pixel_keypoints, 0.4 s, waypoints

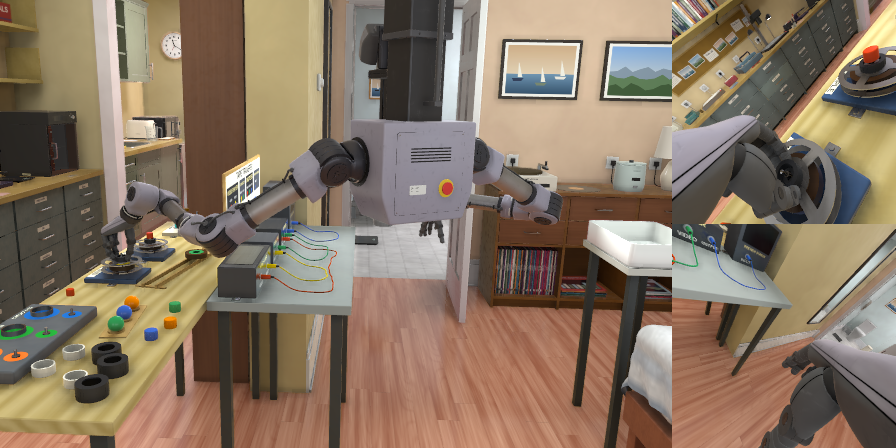R 359 47 2136, -2 98 22, -45 -20 87, 96, tips 15 -12 123, 26 105 124, 5 106 125, -16 106 122, -40 102 103. L -653 97 1746, -2 98 21, 92 10 -37, 30, tips 16 -24 124, 22 -69 125, 5 -68 125, -12 -43 56, -28 -40 51. Base. Camera 555, 2 -98 -22

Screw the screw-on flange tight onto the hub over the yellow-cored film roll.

R596470500 L284488499289548496284543503t500501500i500499500m500499500r500500499l500500499 B500500500
